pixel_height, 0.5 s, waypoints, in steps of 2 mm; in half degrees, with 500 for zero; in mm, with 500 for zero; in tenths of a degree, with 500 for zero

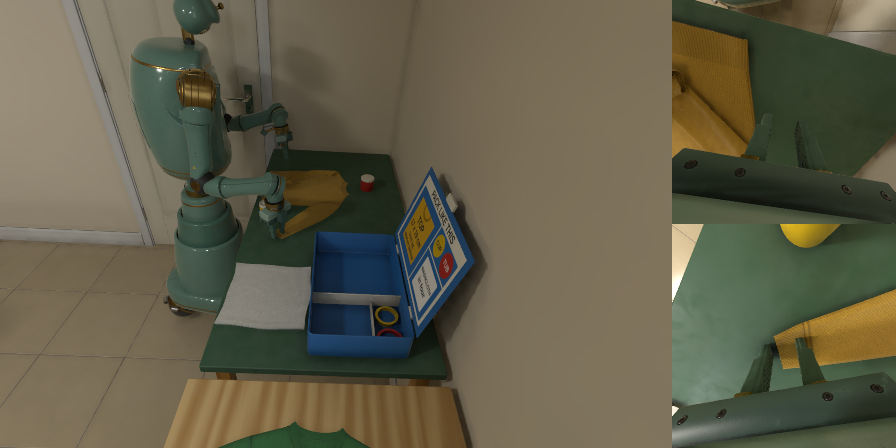R -172 823 1045, 3 100 4, 65 -5 76, 30. L -198 775 1601, 17 99 0, 1 0 100, 29. Base. Camera 1597, 3 59 80, 100 -5 0

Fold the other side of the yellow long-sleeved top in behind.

R278232386500500501483 L286154411 B500500500
